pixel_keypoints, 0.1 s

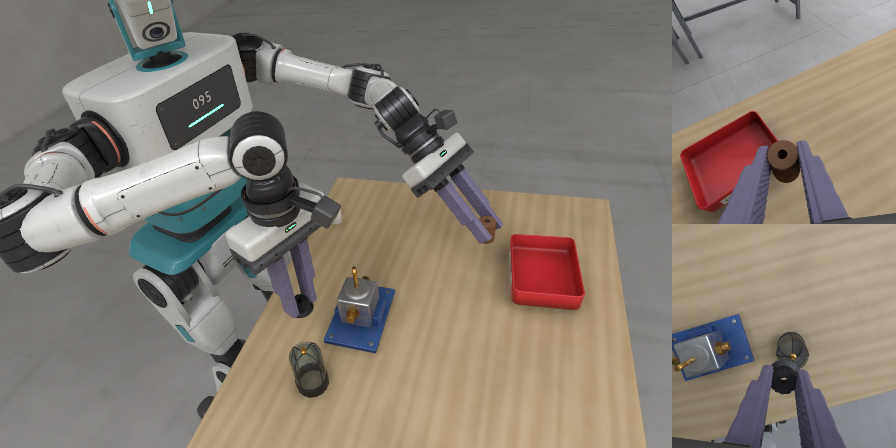R -54 111 685, 13 77 63, -69 53 -50, 25. L 263 9 811, 62 79 3, -66 54 -52, 29. Base. Camera 713, -13 -77 -63

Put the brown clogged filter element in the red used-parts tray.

R446520500470601496454622504 L633428507673515512682495512 B500500500
